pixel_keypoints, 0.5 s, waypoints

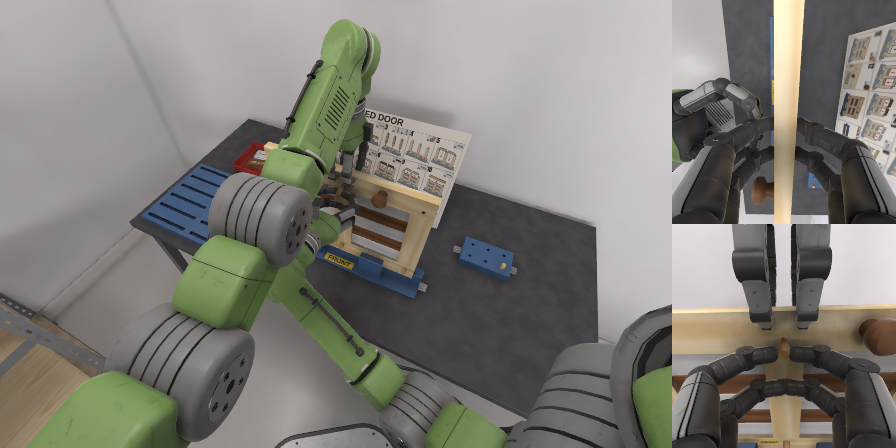R 10 -63 717, 43 -61 66, 90 34 -27, 8, tips 19 -12 130, 18 12 131, -18 5 130, -18 -4 130. L 24 -113 693, 1 62 79, 44 -71 55, 15, tips 18 16 145, 18 -15 146, -18 -15 146, -18 16 146. Base. Head -9 52. Camera 1529, 0 -62 -78

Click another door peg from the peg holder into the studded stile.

R484495521504446517512449520t499518488i502470475m500473476r500527477 L511352500512418494507427505t500468482i500541472m500542472r500455468 B500500500
